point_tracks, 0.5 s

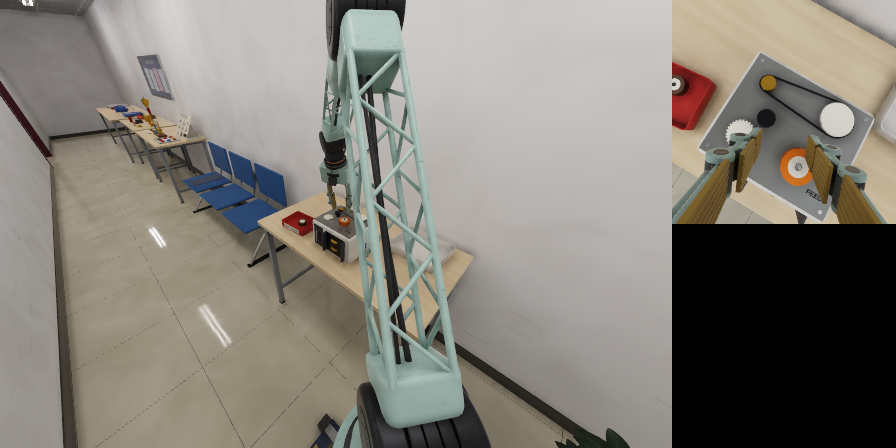R 24 -88 1113, 10 67 74, 93 20 -31, 60. Camera 806, 0 -83 -56
0: (337.6, 185.1, 1.025)
1: (332.3, 203.3, 1.126)
2: (347.8, 206.1, 1.101)

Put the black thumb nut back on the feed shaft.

0: (337.5, 180.6, 1.087)
1: (329.8, 201.7, 1.165)
2: (345.2, 203.7, 1.148)
